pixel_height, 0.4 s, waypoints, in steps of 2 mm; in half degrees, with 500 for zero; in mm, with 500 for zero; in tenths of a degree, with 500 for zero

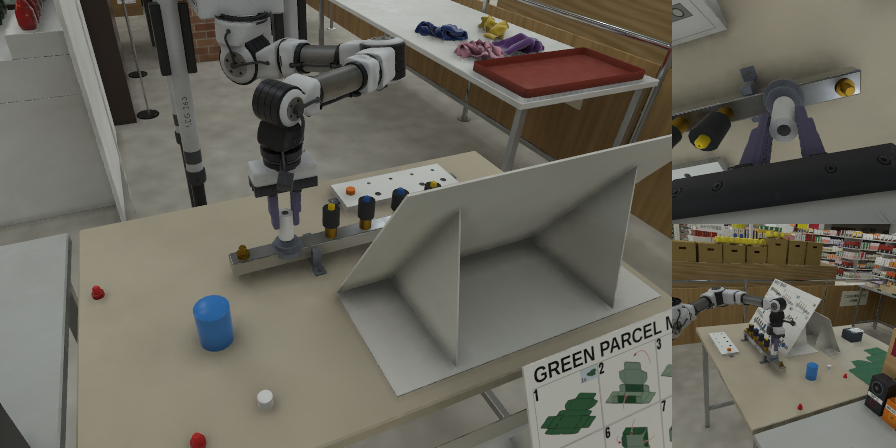R -83 521 711, 0 100 0, -93 0 -37, 27. Base. Camera 1482, 1 60 80, 100 -2 0

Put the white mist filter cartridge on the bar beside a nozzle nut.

R285222476500500500492
